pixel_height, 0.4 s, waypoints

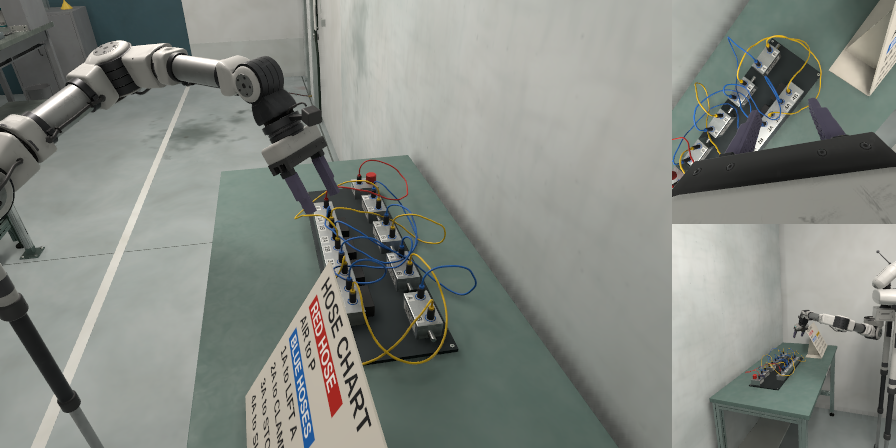R -35 391 685, 44 86 -27, -52 -1 -85, 66. Base. Camera 648, -1 55 84, 100 2 0

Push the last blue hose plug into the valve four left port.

done
